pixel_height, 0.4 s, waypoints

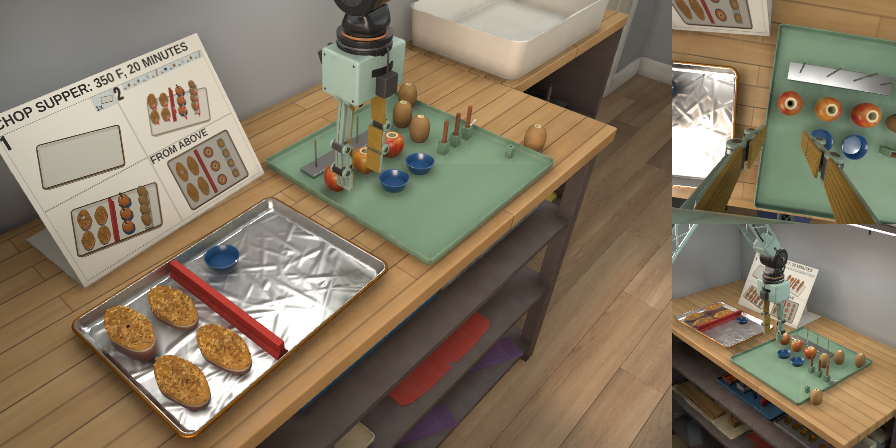R 38 642 914, -1 100 0, 69 1 72, 69. Camera 728, -1 65 76, 100 1 0

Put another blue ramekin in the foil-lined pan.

R394155077500502498500
